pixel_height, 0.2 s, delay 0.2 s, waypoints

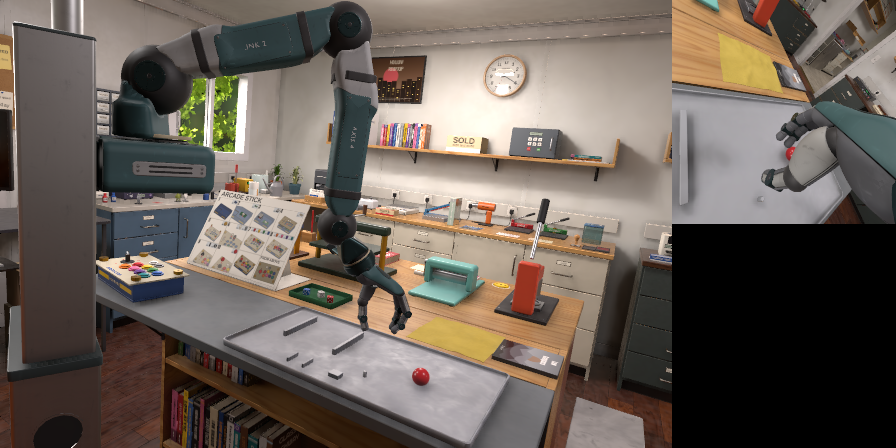R 124 352 880, -1 100 0, 99 1 14, 46, tips 15 16 124, 24 77 126, 6 77 125. Base. Camera 452, 1 16 99, 100 -9 0

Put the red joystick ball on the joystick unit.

R416345087500514499501t500500500i500500500m500500500 B500500500
